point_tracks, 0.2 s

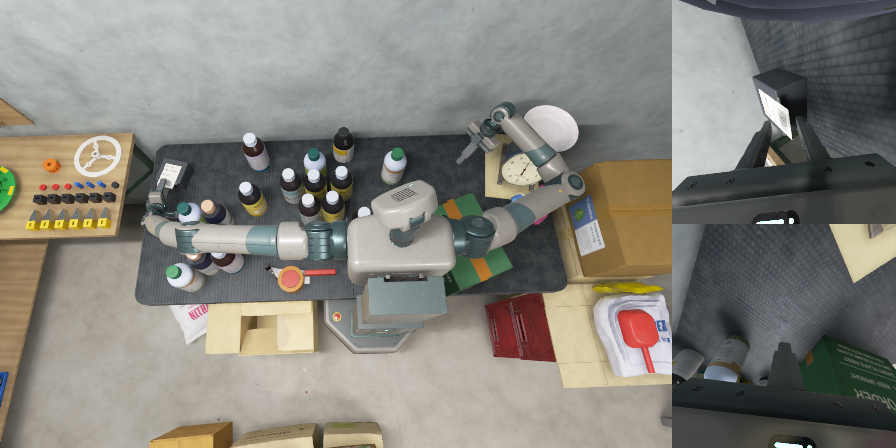R 524 -266 1507, -33 53 79, 57 77 -28, 0. L -769 -171 1608, -18 -65 74, -10 76 64, 46. Base. Camera 2279, -2 -32 -95
0: (477.8, 139.4, 1.413)
1: (457.9, 157.9, 1.510)
2: (461.1, 161.4, 1.504)
10: (158.7, 201.0, 1.519)
11: (165.1, 191.0, 1.629)
12: (162.1, 178.8, 1.587)
base: (0.000, 0.000, 0.000)

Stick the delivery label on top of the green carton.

0: (477.7, 139.4, 1.413)
1: (457.9, 158.0, 1.510)
2: (461.1, 161.4, 1.504)
10: (158.9, 200.5, 1.521)
11: (165.2, 190.6, 1.631)
12: (162.2, 178.4, 1.589)
